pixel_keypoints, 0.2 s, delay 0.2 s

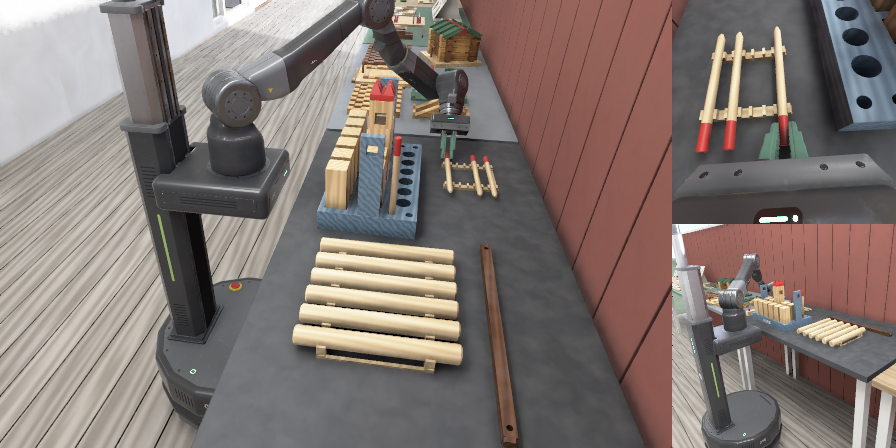R 330 -202 1411, -11 99 -11, -99 -10 11, 12. Base. Camera 1454, 1 -83 -56

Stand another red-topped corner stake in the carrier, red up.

R615311475616372479609370478 B500500500
